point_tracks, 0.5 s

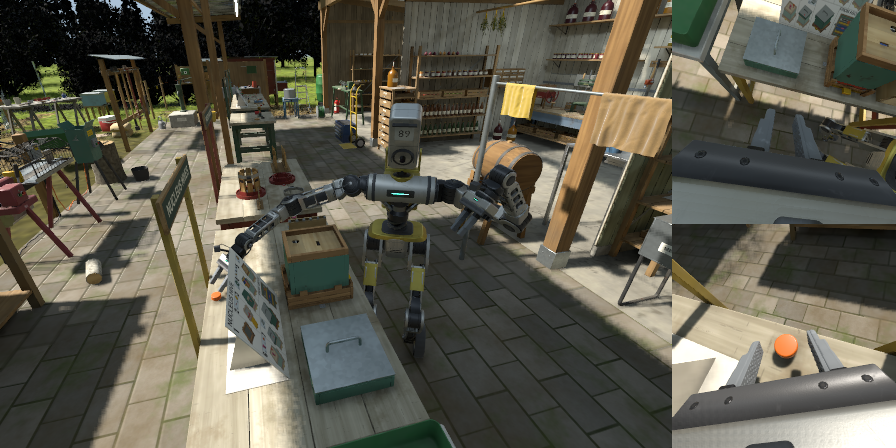R -490 251 1353, -51 85 -12, -70 -32 64, 62. L 394 19 1058, -57 79 22, -27 -44 86, 26. Base. Camera 901, -1 -89 -46
0: (231.8, 258.8, 1.368)
1: (220.7, 288.6, 1.327)
2: (211.3, 279.8, 1.380)
10: (482.2, 198.7, 1.032)
11: (453.1, 225.6, 1.078)
12: (461.6, 232.1, 1.039)
base: (0.000, 0.000, 0.000)

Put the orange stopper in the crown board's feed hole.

0: (231.9, 261.5, 1.368)
1: (220.8, 291.4, 1.327)
2: (211.4, 282.5, 1.379)
10: (482.2, 198.6, 1.032)
11: (453.1, 225.6, 1.078)
12: (461.6, 232.1, 1.039)
